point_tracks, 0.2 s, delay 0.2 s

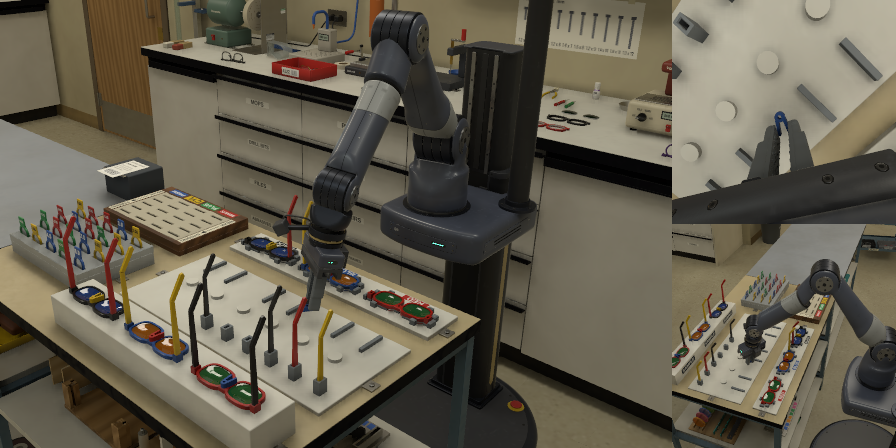R -44 146 1365, -19 92 33, -30 -38 87, 13. Base. Camera 730, 1 -91 -41
0: (323.9, 242.1, 1.325)
1: (314.4, 304.5, 1.351)
2: (309.5, 296.3, 1.379)
base: (0.000, 0.000, 0.000)

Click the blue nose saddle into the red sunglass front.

0: (382.6, 232.2, 1.355)
1: (376.1, 294.3, 1.376)
2: (366.7, 288.7, 1.398)
